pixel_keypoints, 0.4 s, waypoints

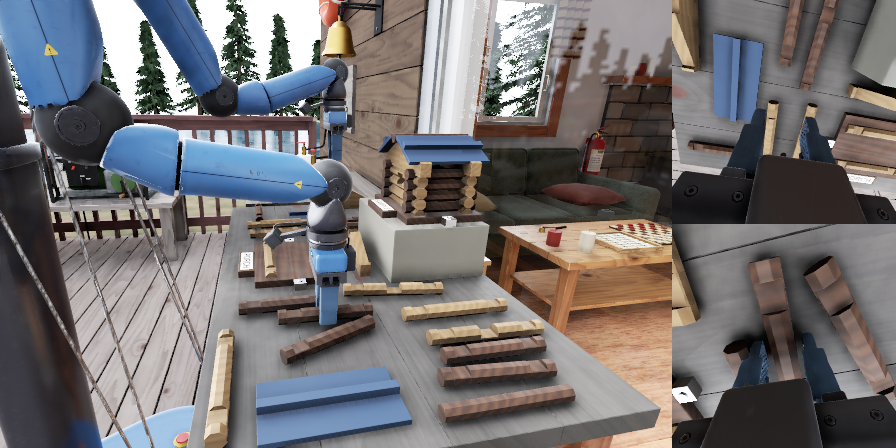R -17 150 649, -3 95 31, 19 31 -93, 36. L -3 -201 1088, 0 95 32, 21 31 -93, 37. Base. Camera 362, 2 -95 -31

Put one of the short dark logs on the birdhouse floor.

R489533501489624476490634528 L498332500 B500500500
